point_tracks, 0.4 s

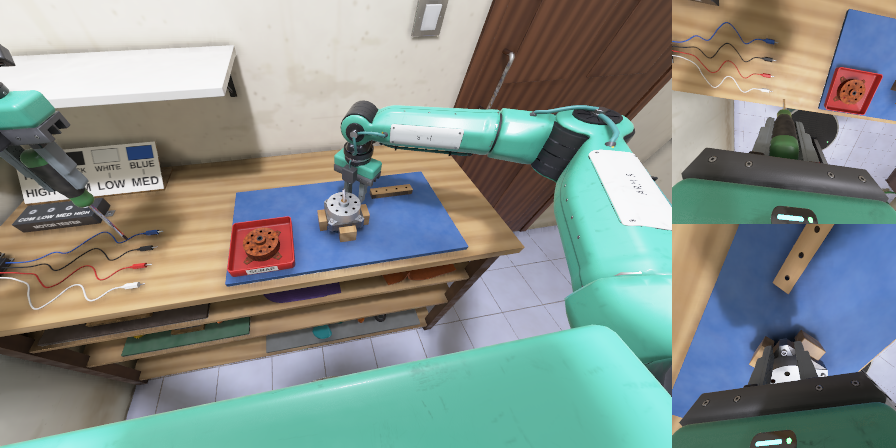R 53 -81 683, 0 64 77, 81 44 -37, 31. L -418 -66 378, 0 64 77, 99 -12 10, 29. Base. Head -10 50. Camera 550, 0 -64 -77
0: (356.9, 157.4, 0.591)
1: (346.4, 190.3, 0.692)
2: (361.9, 197.7, 0.673)
10: (-25.7, 99.3, 0.286)
11: (79.4, 178.1, 0.380)
12: (44.5, 181.4, 0.375)
base: (0.000, 0.000, 0.000)
head: (-0.175, 0.871)

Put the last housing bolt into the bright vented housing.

0: (357.0, 156.5, 0.589)
1: (342.5, 187.7, 0.696)
2: (366.4, 199.0, 0.667)
10: (-25.9, 99.0, 0.286)
11: (69.2, 178.9, 0.379)
12: (54.8, 180.2, 0.376)
